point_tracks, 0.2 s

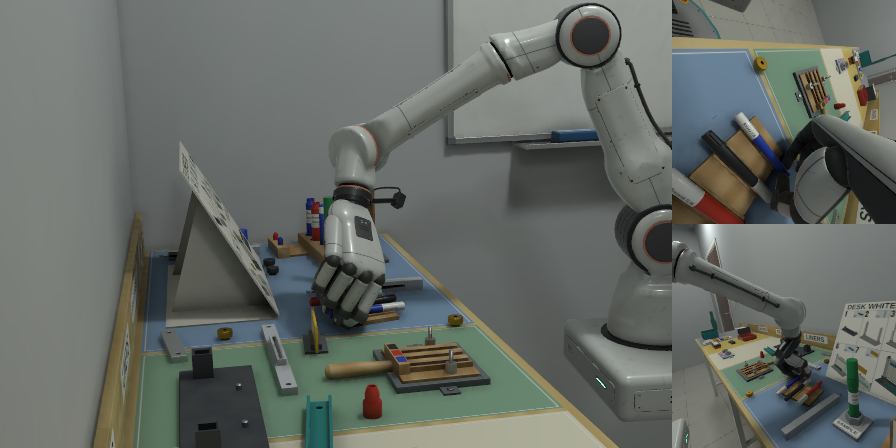R -9 159 1507, -45 85 26, 38 44 -81, 0, tips 24 50 154, 26 79 156, 9 62 100, -14 57 89, -30 56 80. Base. Camera 483, -3 -98 -21
0: (362.5, 257.9, 1.477)
1: (327.1, 315.8, 1.515)
2: (331.6, 322.2, 1.499)
3: (0.024, 0.050, 0.154)
4: (0.026, 0.079, 0.156)
5: (0.009, 0.062, 0.100)
6: (-0.014, 0.057, 0.089)
7: (-0.030, 0.056, 0.080)
base: (0.000, 0.000, 0.000)

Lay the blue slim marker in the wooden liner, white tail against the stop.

0: (362.7, 245.9, 1.471)
1: (327.2, 304.1, 1.511)
2: (331.8, 310.6, 1.494)
3: (0.025, 0.057, 0.151)
4: (0.027, 0.073, 0.154)
5: (0.009, 0.062, 0.096)
6: (-0.014, 0.058, 0.085)
7: (-0.029, 0.057, 0.077)
